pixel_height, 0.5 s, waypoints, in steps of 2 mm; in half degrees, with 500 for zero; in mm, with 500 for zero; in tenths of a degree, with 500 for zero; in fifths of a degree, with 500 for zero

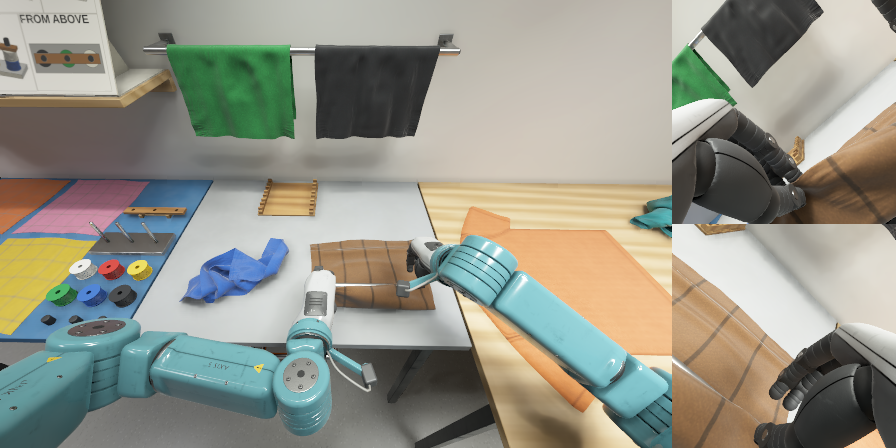R 166 461 308, 1 100 6, 2 -6 100, 24, tips 15 29 124, 21 67 125, 4 68 125. L -21 459 277, 1 81 58, -1 58 -81, 0, tips 14 -41 124, 21 -54 125, 4 -54 124. Base. Head 0 45. Camera 1290, 0 71 71, 100 0 0

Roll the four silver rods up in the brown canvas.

R410274405467500501499t500499500i500499500m500498500 L325288415500500500501t502489496i499508497m500501499 B500500500 E500500
